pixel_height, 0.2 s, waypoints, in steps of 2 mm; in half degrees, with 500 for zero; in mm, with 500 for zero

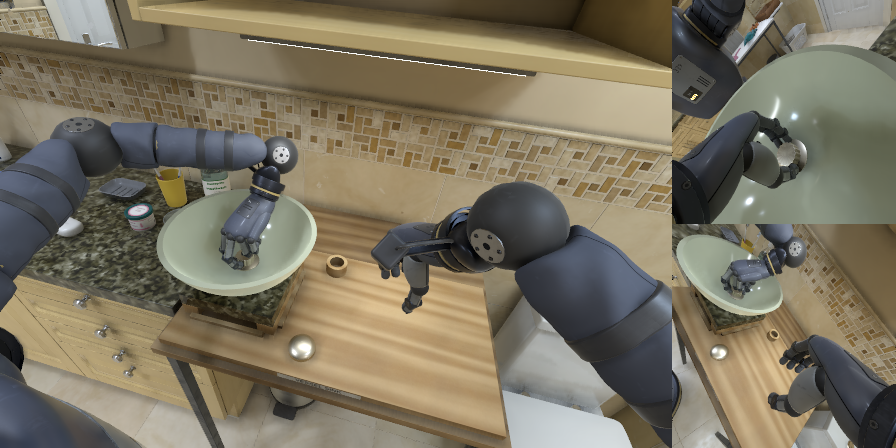R 115 348 301, 0 100 1, -29 0 96, 47, tips 15 15 124, 21 78 125, 4 78 125, -13 79 122, -27 80 110. L -159 483 485, 0 100 -1, 55 1 83, 33, tips 15 -22 125, 25 -69 125, 6 -70 125, -10 -43 56, -22 -42 51. Camera 1481, 5 62 78, 100 -7 0

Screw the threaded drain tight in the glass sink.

R398286567500500500501t500499500i500500500m500500500r500500500l500500500 L243254499501466500505t500502500i500496500m500496500r500500500l500500500
